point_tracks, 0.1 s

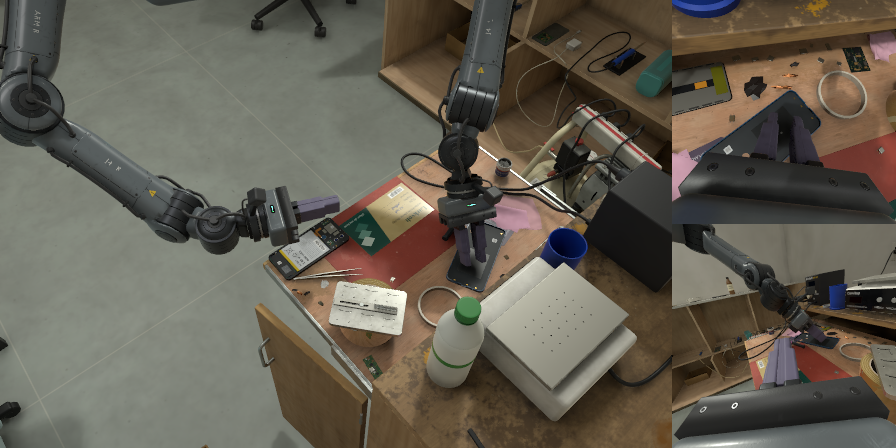R -7 -35 1036, 96 -22 15, 27 77 -58, 0. L 262 63 1097, 18 95 24, -96 22 -15, 20. Camera 1696, -1 -60 -80
0: (266.1, 218.4, 1.018)
1: (329.9, 199.4, 1.041)
2: (332.8, 207.7, 1.030)
10: (463.9, 195.2, 1.068)
11: (462.0, 258.1, 1.095)
12: (481.5, 253.3, 1.100)

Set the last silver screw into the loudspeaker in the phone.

0: (266.0, 218.5, 1.018)
1: (329.8, 199.6, 1.041)
2: (332.7, 207.9, 1.030)
10: (463.1, 195.7, 1.072)
11: (462.6, 258.2, 1.098)
12: (480.0, 253.8, 1.104)
